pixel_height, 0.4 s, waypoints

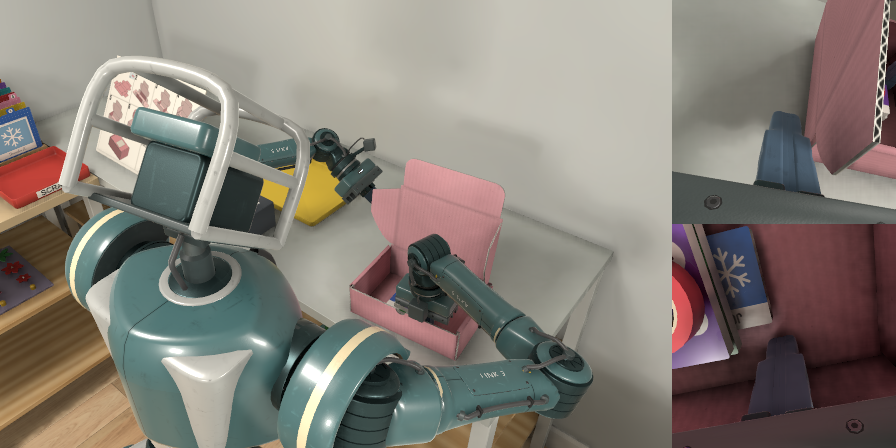R 159 867 798, 4 100 5, 83 -1 -57, 0. L 102 751 1052, 69 57 -45, -54 -1 -84, 0. Base. Camera 882, -1 60 80, 100 2 0

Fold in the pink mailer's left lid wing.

R423334005500500500501 L375217133501493500500 B500500500
